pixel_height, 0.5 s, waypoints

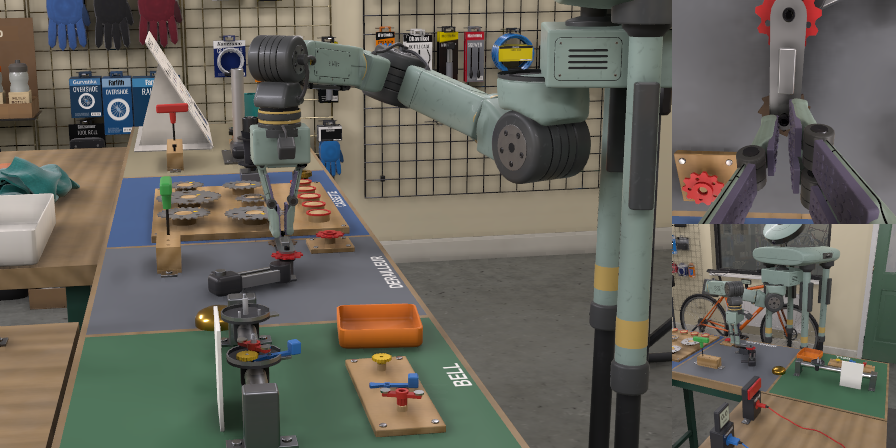R -87 386 1638, 0 100 0, -99 0 -17, 7. Base. Camera 452, 0 23 97, 100 1 0

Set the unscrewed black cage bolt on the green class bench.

R281216076500478500493
